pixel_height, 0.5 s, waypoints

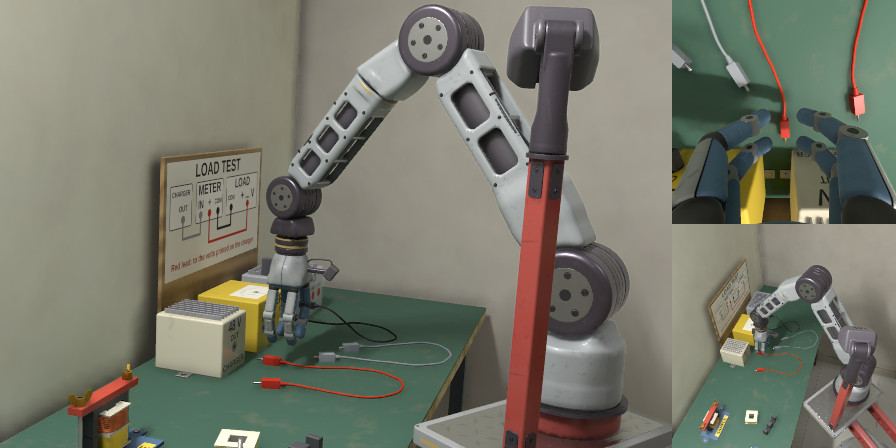R -66 429 1419, -1 100 0, -27 -1 -96, 29, tips 19 -22 147, 18 22 147, -18 22 147, -18 -22 147. Base. Camera 492, 1 16 99, 100 -6 0

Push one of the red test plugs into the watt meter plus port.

R284353023500494500486t500509497i500488497m500487497r500512497 B500500500
